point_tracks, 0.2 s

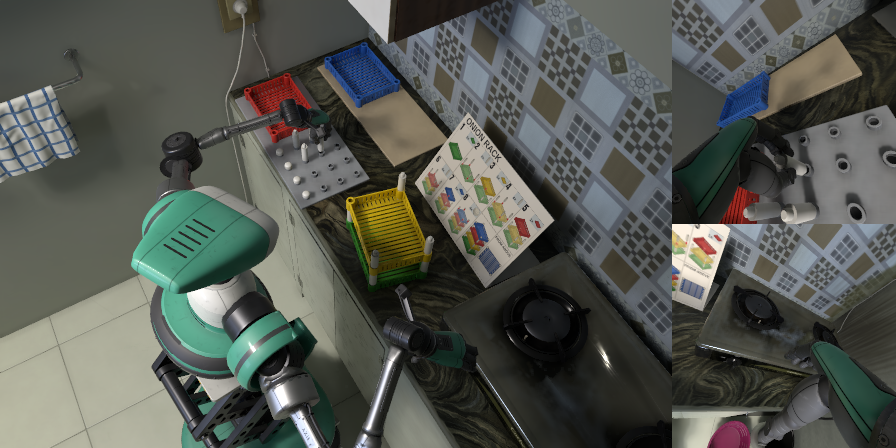R 235 294 1350, 1 54 84, 99 -10 5, 96, tips 15 -12 123, 21 106 124, 4 106 125, -13 107 122, -28 104 102. L -50 -276 1960, 1 54 84, -66 64 -40, 13, tips 15 -32 124, 23 -60 126, 6 -61 125, -10 -41 63, -21 -39 57. Base. Camera 2438, -1 -54 -84
0: (448.7, 334.6, 1.248)
1: (415.1, 357.9, 1.347)
2: (466.6, 352.3, 1.352)
3: (0.015, -0.012, 0.123)
4: (0.021, 0.106, 0.124)
5: (0.004, 0.106, 0.125)
6: (-0.013, 0.107, 0.122)
7: (-0.028, 0.104, 0.102)
10: (318.2, 111.7, 1.859)
11: (316.1, 140.5, 1.954)
12: (323.0, 134.5, 1.967)
13: (0.015, -0.032, 0.124)
14: (0.023, -0.060, 0.126)
15: (0.006, -0.061, 0.125)
16: (-0.010, -0.041, 0.063)
17: (-0.021, -0.039, 0.057)
base: (0.000, 0.000, 0.000)

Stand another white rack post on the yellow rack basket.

0: (448.7, 334.8, 1.248)
1: (415.1, 358.1, 1.347)
2: (466.6, 352.5, 1.352)
10: (319.8, 107.9, 1.815)
11: (318.9, 136.3, 1.913)
12: (323.3, 132.7, 1.920)
13: (0.016, -0.043, 0.121)
14: (0.023, -0.053, 0.123)
15: (0.006, -0.055, 0.123)
16: (-0.010, -0.041, 0.061)
17: (-0.021, -0.039, 0.055)
